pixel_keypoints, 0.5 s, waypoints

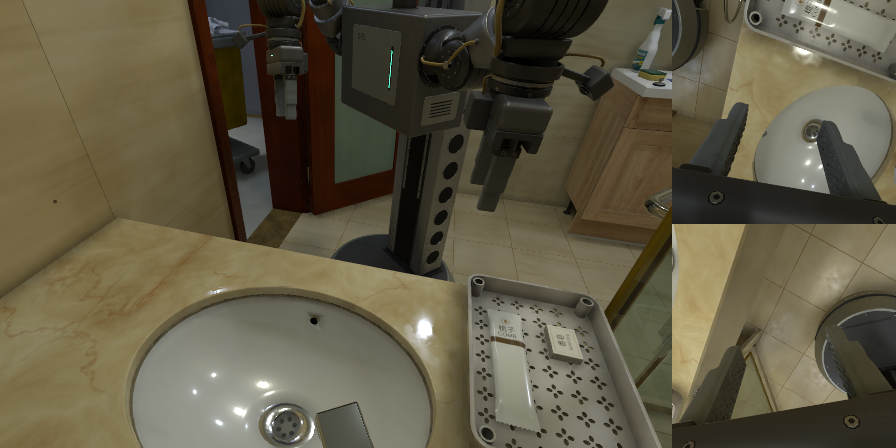R -106 -236 746, -2 93 37, -39 -35 85, 66. L 189 -47 453, -6 81 58, -18 57 -80, 57. Camera 467, 0 -82 -57

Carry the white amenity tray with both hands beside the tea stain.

R467252505470335440462350458 L747295416679452480708445387
